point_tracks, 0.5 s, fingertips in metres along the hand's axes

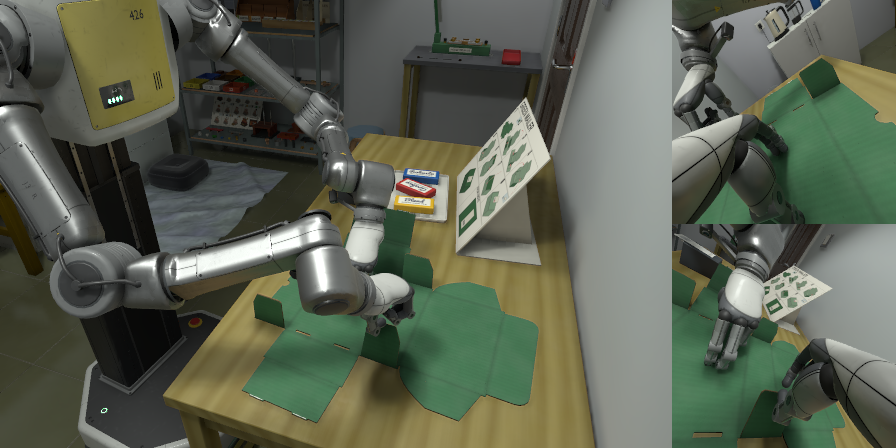R 88 176 798, 14 77 62, 75 -49 43, 0, tips 19 44 119, 18 68 124, 7 47 80, -11 43 71. L 39 139 948, 1 86 52, 22 -50 83, 81, tips 10 3 133, 24 -92 135, 7 -96 135, -11 -45 67. Base. Camera 1403, 0 -84 -54
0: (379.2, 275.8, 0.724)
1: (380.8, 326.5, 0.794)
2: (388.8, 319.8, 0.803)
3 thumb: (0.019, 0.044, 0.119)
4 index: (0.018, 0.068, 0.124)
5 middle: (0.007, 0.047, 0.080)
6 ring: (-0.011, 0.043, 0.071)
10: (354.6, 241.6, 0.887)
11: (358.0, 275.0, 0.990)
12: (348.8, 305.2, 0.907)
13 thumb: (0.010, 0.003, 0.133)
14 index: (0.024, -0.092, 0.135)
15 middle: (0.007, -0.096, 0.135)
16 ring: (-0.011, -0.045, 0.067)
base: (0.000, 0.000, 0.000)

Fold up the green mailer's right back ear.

0: (389.1, 284.1, 0.781)
1: (386.1, 333.5, 0.847)
2: (397.9, 325.4, 0.859)
3 thumb: (0.017, 0.031, 0.124)
10: (354.0, 248.1, 0.896)
11: (356.6, 282.4, 0.994)
12: (348.6, 308.2, 0.923)
13 thumb: (0.011, -0.011, 0.134)
14 index: (0.025, -0.095, 0.136)
15 middle: (0.007, -0.094, 0.135)
16 ring: (-0.011, -0.046, 0.064)
base: (0.000, 0.000, -0.001)
